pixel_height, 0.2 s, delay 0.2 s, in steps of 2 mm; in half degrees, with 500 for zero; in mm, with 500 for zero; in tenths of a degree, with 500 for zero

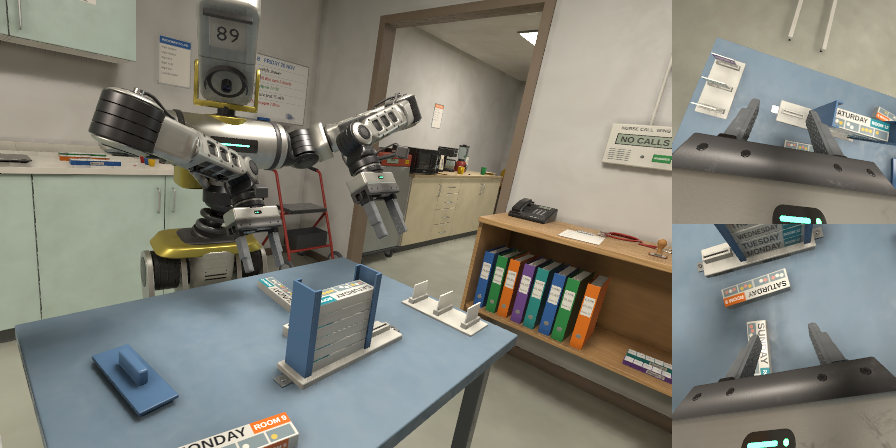R -116 287 744, 39 84 -39, -71 0 -71, 66. L 136 178 735, 46 79 -40, -65 0 -76, 66. Base. Camera 1232, 3 24 97, 99 -13 0

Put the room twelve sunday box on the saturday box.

R276270450505511504500 L401221531493557495500 B500500500
